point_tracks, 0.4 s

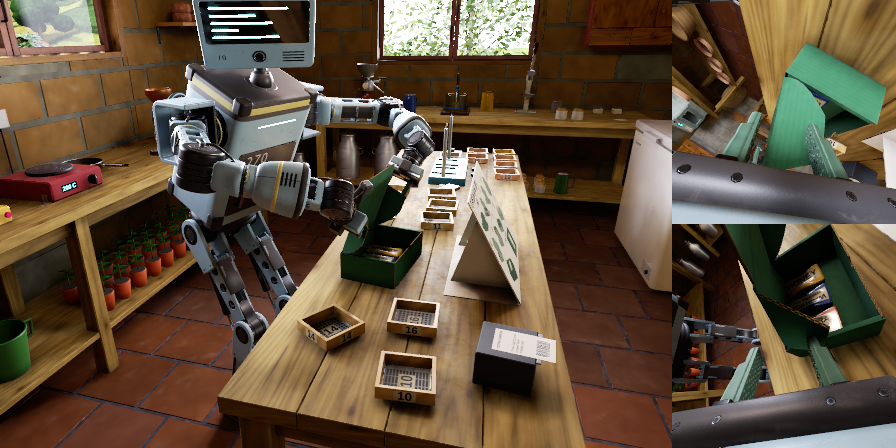R 32 13 1263, 14 33 93, 84 46 -28, 53. L 173 -92 1525, -51 82 -26, 85 45 -27, 53. Base. Camera 1406, -2 -93 -37
0: (341.4, 211.9, 1.151)
1: (335.5, 221.6, 1.274)
2: (359.0, 234.3, 1.253)
10: (407.6, 164.3, 1.557)
11: (399.8, 198.9, 1.515)
12: (379.5, 189.0, 1.535)
base: (0.000, 0.000, 0.000)

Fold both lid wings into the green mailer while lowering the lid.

0: (347.9, 216.6, 1.174)
1: (344.6, 219.6, 1.299)
2: (367.7, 232.2, 1.279)
10: (406.7, 171.9, 1.540)
11: (398.9, 204.6, 1.483)
12: (378.3, 194.2, 1.502)
